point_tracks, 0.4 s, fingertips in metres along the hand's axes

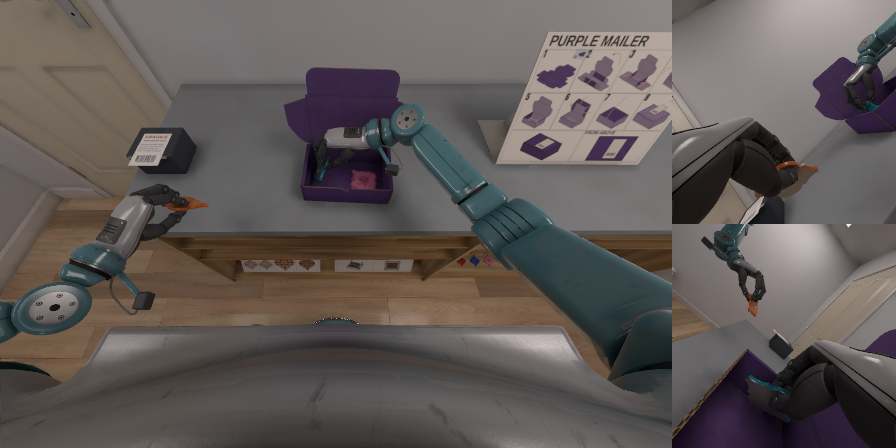R -30 -158 583, -46 34 82, -88 -32 -36, 3, tips 16 36 124, 22 53 125, 5 54 125. L -318 -35 458, 19 -29 94, -18 93 32, 3, tips 16 -38 123, 21 -55 125, 4 -57 124. Base. Head 0 63. Camera 1278, 0 -45 -89
0: (346.7, 130.9, 0.485)
1: (327.2, 164.1, 0.587)
2: (319.4, 160.4, 0.579)
3 thumb: (0.016, 0.036, 0.124)
4 index: (0.022, 0.053, 0.125)
5 middle: (0.005, 0.054, 0.125)
10: (114.1, 222.8, 0.345)
11: (179.6, 211.3, 0.462)
12: (179.1, 200.5, 0.454)
13 thumb: (0.016, -0.038, 0.123)
14 index: (0.021, -0.055, 0.125)
15 middle: (0.004, -0.057, 0.124)
base: (0.000, 0.000, 0.000)
head: (0.000, 1.101)

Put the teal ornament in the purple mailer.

0: (345.9, 133.8, 0.492)
1: (326.3, 165.8, 0.593)
2: (319.5, 162.6, 0.586)
3 thumb: (0.016, 0.050, 0.119)
4 index: (0.020, 0.042, 0.120)
5 middle: (0.005, 0.047, 0.122)
10: (114.0, 222.9, 0.345)
11: (179.5, 210.6, 0.461)
12: (179.1, 201.3, 0.455)
13 thumb: (0.017, -0.050, 0.118)
14 index: (0.020, -0.042, 0.119)
15 middle: (0.005, -0.055, 0.122)
